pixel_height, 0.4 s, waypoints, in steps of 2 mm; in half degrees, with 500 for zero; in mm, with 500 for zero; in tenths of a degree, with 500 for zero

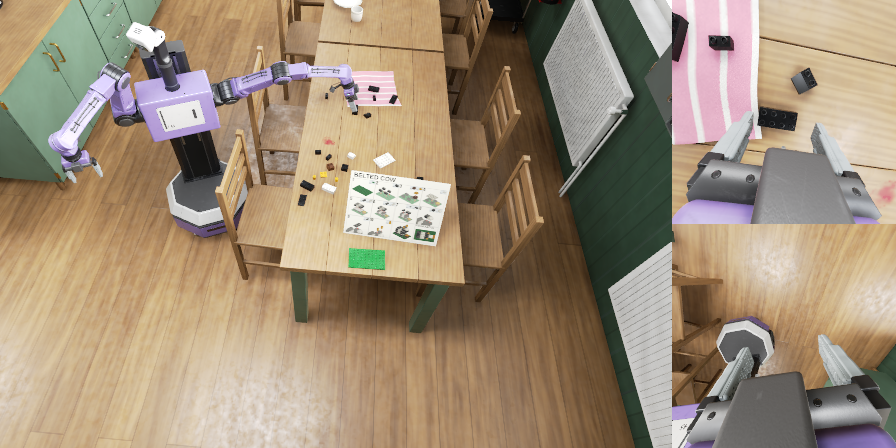R -993 1472 1176, 0 100 0, -94 0 -35, 94. L 167 1621 1843, 34 94 -3, -9 0 -100, 83. Base. Camera 2431, 3 84 55, 100 -4 0

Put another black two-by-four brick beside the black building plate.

R086175479 L355103402500500500500 B500500500
